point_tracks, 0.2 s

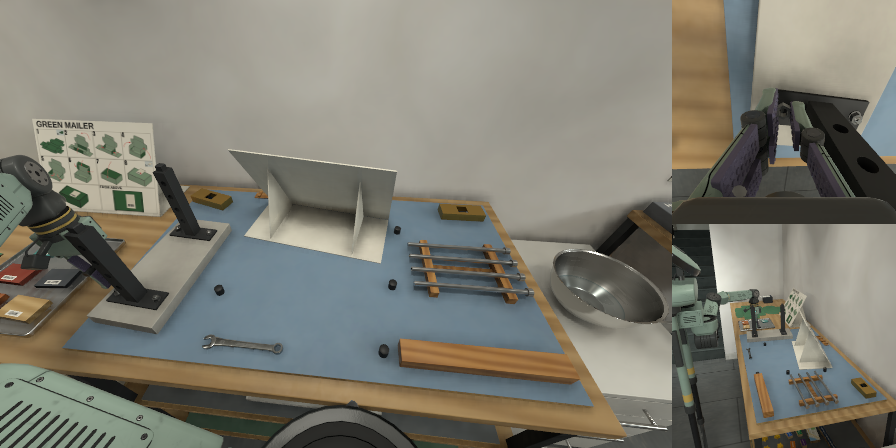R -501 116 573, 12 76 64, 99 -9 -8, 11. Base. Camera 557, 0 -75 -66
0: (69.9, 235.8, 0.496)
1: (105.3, 275.4, 0.574)
2: (117.8, 274.5, 0.571)
base: (0.000, 0.000, 0.000)

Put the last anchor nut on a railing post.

0: (69.2, 238.7, 0.496)
1: (106.8, 277.8, 0.573)
2: (115.0, 277.2, 0.571)
